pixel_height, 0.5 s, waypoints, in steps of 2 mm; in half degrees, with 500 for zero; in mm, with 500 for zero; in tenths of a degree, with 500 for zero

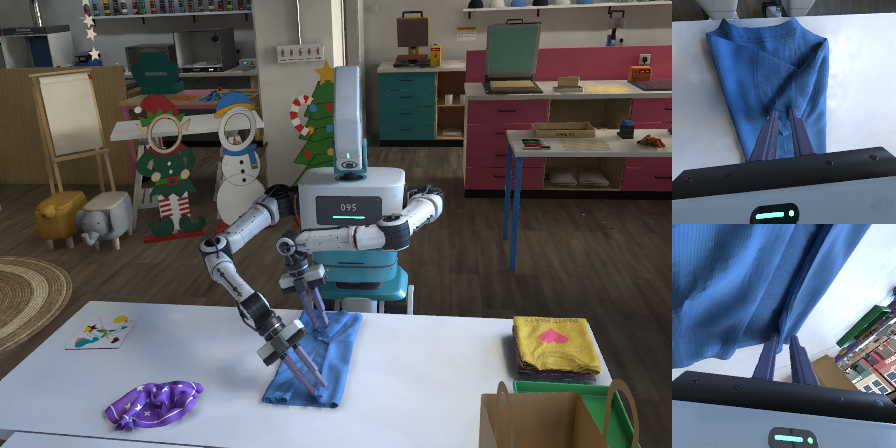R -84 930 1312, 61 67 -43, 78 -60 17, 20. L -85 916 1613, 30 95 -8, 94 -31 -14, 20. Base. Camera 1725, -1 35 94, 100 4 0

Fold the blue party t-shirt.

R305378407502502503505 L314318409500500503509
